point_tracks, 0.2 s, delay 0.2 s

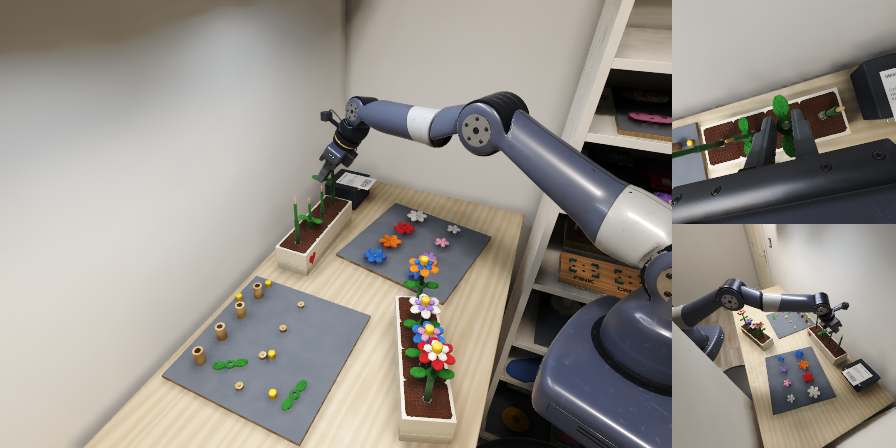R -34 -134 1131, -44 58 68, 44 -52 73, 20. Base. Camera 733, -1 -82 -57
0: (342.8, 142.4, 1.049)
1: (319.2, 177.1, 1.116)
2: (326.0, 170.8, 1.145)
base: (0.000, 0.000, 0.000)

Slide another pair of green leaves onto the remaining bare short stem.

0: (342.1, 143.0, 1.047)
1: (319.3, 177.1, 1.117)
2: (324.4, 172.3, 1.139)
base: (0.000, 0.000, 0.001)
